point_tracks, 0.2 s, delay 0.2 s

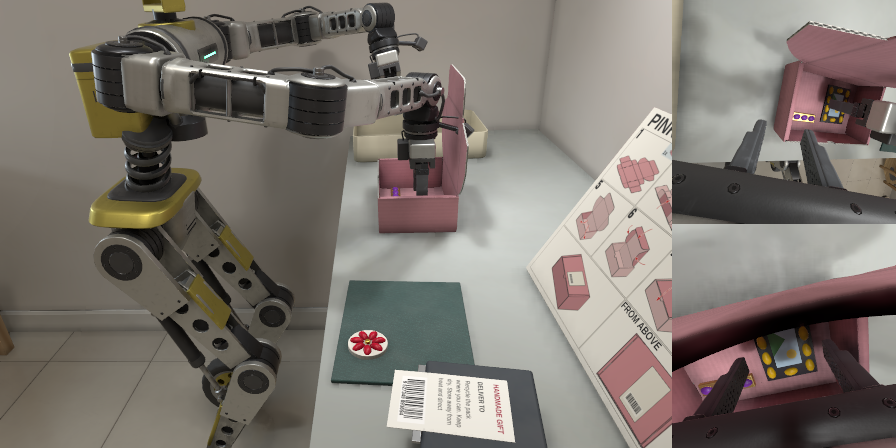R 172 -62 1007, 6 90 44, -8 44 -89, 84. L 143 -267 1142, 23 97 12, -12 15 -98, 40. Base. Camera 1230, -6 -90 -44
0: (419.8, 135.3, 0.954)
1: (417.2, 183.1, 1.053)
2: (421.0, 202.9, 0.960)
10: (385.4, 55.8, 1.128)
11: (396.6, 106.8, 1.112)
12: (396.6, 109.0, 1.172)
base: (0.000, 0.000, 0.000)

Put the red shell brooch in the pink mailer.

0: (410.5, 110.0, 0.887)
1: (408.7, 164.7, 0.980)
2: (411.4, 181.5, 0.899)
10: (385.4, 55.8, 1.128)
11: (396.6, 106.8, 1.112)
12: (396.5, 109.0, 1.172)
